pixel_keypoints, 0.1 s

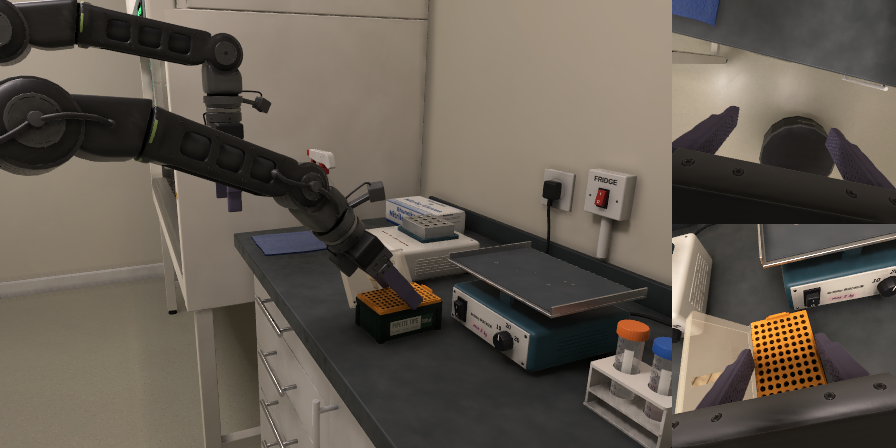R 105 110 871, 60 63 49, 43 26 -86, 77. L -205 -50 990, 0 96 27, 38 25 -89, 110. Camera 412, 0 -96 -27

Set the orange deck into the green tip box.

R520531500545579507579616492 L389365500399471500386450500
